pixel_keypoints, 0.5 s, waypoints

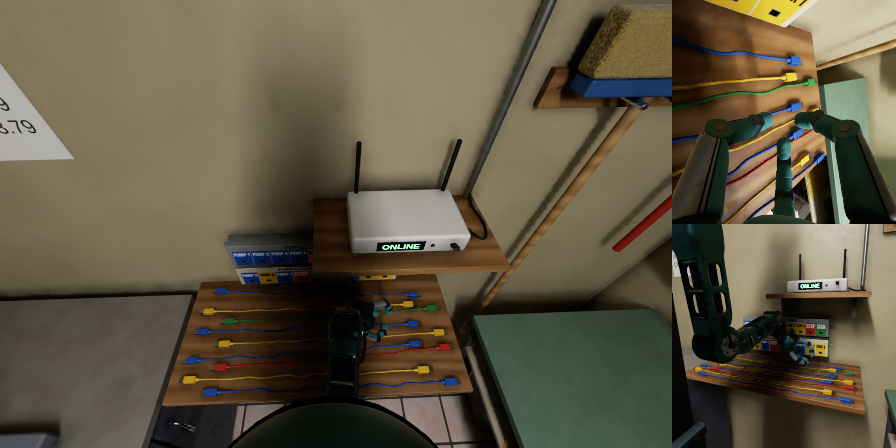R 128 259 802, 68 23 70, 69 15 -71, 30, tips 0 -24 153, 20 12 152, -20 12 152. Base. Camera 1733, 0 -68 -73

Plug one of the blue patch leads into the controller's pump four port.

R542618585566634543573647543t500500500i499500500m501500500 B500500500
